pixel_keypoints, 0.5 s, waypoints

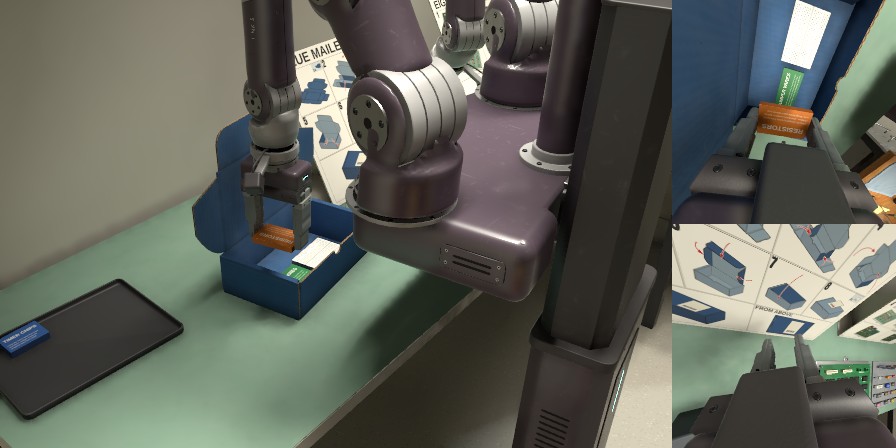R 177 -250 1435, -20 36 91, 35 -84 41, 30. L -88 14 1104, 0 85 52, 90 23 -37, 69. Base. Camera 701, 0 -85 -52

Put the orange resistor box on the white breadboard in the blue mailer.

R607262500 L481368574503477570461458571
